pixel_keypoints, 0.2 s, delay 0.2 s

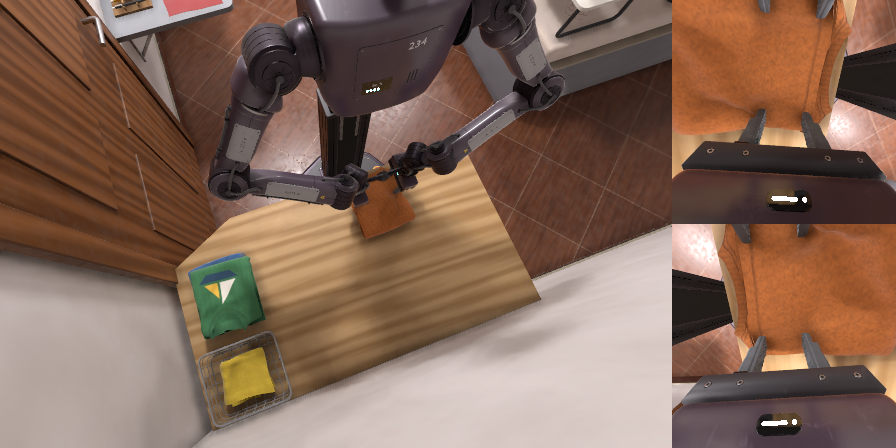R 70 -95 1202, 9 15 98, 34 92 -17, 50. L 195 -140 1216, -16 25 96, -34 -92 18, 51. Base. Camera 1159, 1 -26 -96

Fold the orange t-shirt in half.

R518441501515437503524473500 L568415501551418503561453500 B500500500
